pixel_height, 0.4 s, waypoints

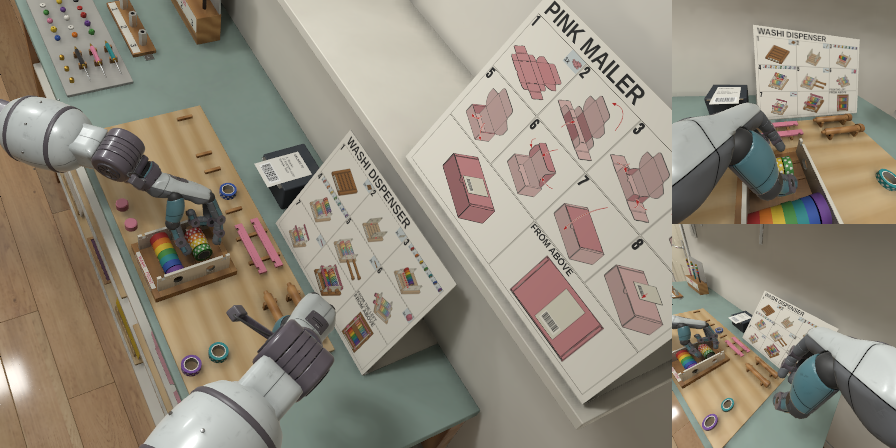R 87 1093 599, -24 95 20, 64 0 77, 26, tips 21 35 153, 30 81 155, 6 81 155. L -85 1315 933, 29 80 -53, -88 0 -48, 29, tips 21 -24 153, 22 -91 155, 9 -55 82. Base. Camera 1388, 12 79 61, 99 -16 0

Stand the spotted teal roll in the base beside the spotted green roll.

R285335295500500500501t500500500i500500500m500500500 L202239109526520511499t500500500i501500500m500500510 B500500500
